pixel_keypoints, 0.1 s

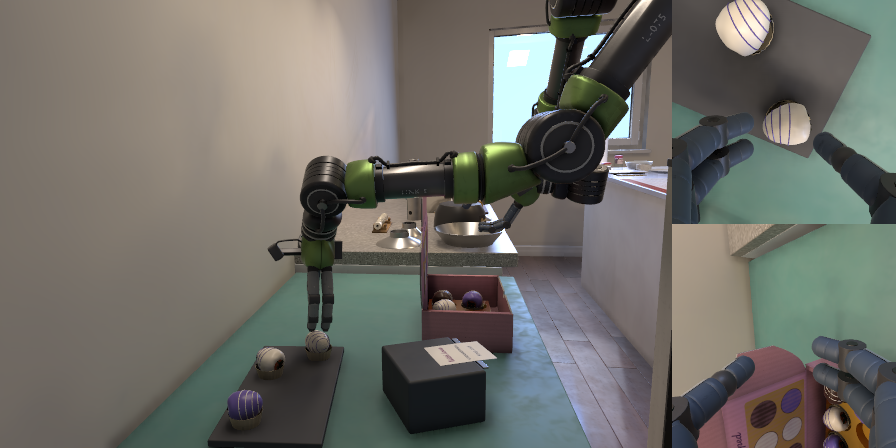R 322 -21 1137, -74 54 39, 61 79 8, 44, tips 0 -31 146, 12 29 147, -12 30 147. L -34 160 860, -2 100 6, -17 -7 98, 45, tips 0 31 145, 12 -31 146, -12 -31 147. Base. Camera 394, -4 -98 -18

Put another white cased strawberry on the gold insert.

R685440500630466500648503500t500499500i500500500m500500500 L482543504478638507483654501t500504500i500497500m500497500
